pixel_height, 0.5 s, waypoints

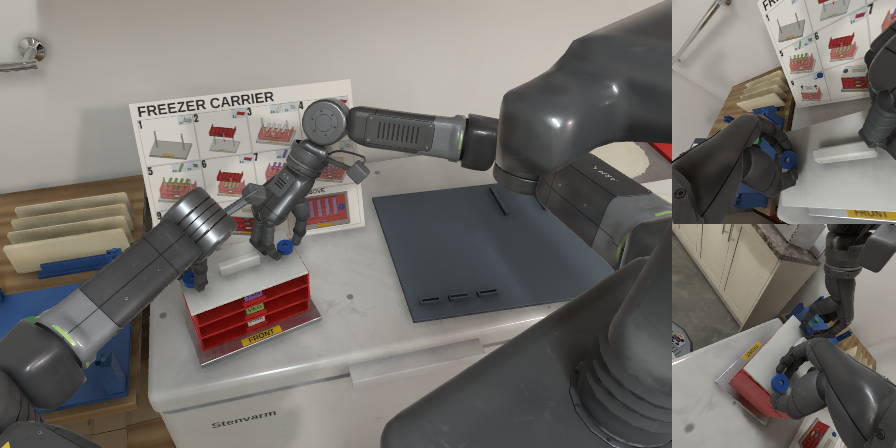R -86 645 621, 1 100 0, -80 1 -60, 28, tips 15 25 125, 24 68 125, 6 68 125, -10 40 66, -21 39 60. L -231 644 549, 1 100 0, 73 0 -68, 29, tips 15 -25 124, 23 -69 125, 6 -68 125, -10 -40 63, -21 -39 58. Base. Camera 782, 0 69 72, 100 0 0

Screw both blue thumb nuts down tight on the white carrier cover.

R284244138500475501492t500501500i499493500m500497500r500500500l500500500 L189276139500476500493t500501500i500509500m500507500r500500503l500500501 B500500500
